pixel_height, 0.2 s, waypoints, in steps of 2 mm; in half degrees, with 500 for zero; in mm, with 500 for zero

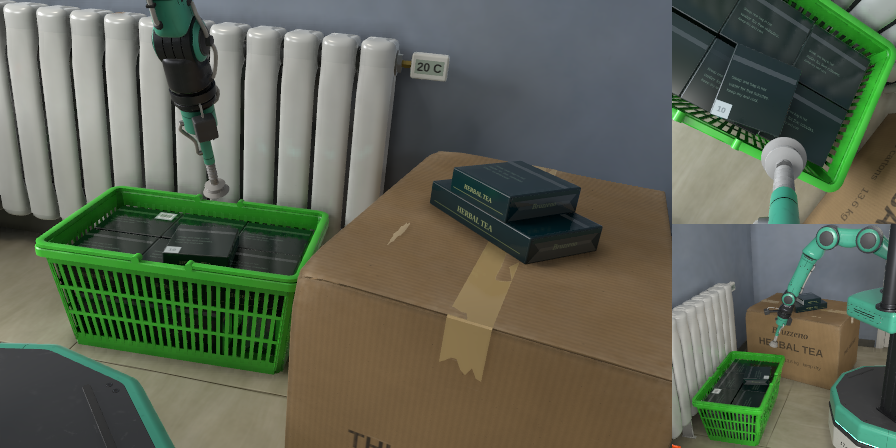R -178 382 977, 12 94 31, 89 -24 38, 40. Camera 758, 3 40 92, 100 -7 0

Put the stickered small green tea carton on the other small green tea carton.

R197200173501492501500
